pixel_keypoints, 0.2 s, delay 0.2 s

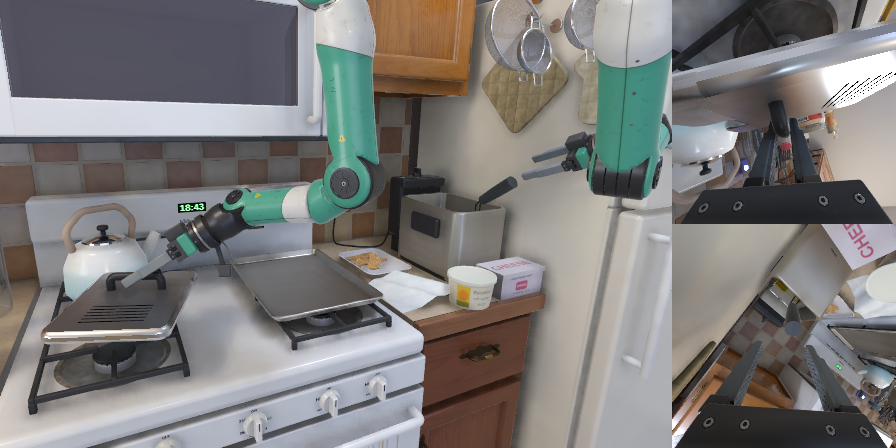R 473 -138 1015, -55 16 82, -58 64 -51, 62. L -379 103 786, -84 54 -6, 13 9 -99, 16. Base. Camera 446, 2 -97 -25

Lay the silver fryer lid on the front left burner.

R746391500 L333568523277626519279622498 B500500500
